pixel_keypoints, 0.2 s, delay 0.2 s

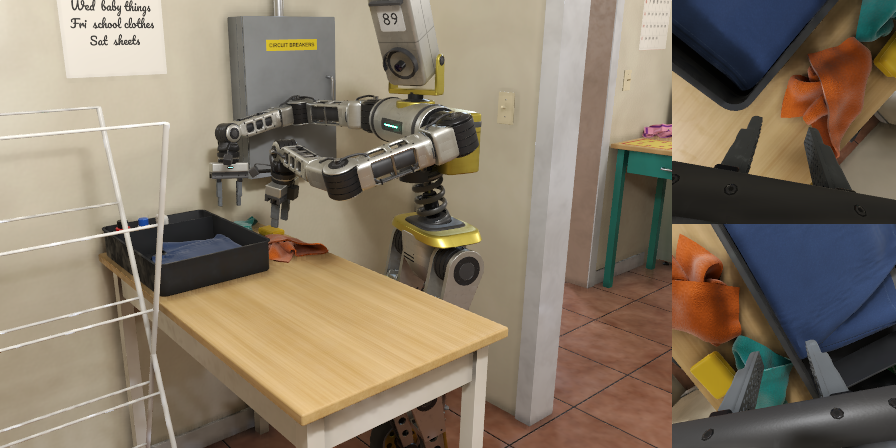R -326 -67 1952, 0 99 14, -93 5 -36, 46. L -160 -13 1815, -11 88 46, 41 -38 83, 46. Base. Camera 631, -1 -96 -28

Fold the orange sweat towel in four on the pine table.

R401403500412462495391462499 L458431511459481511453496510
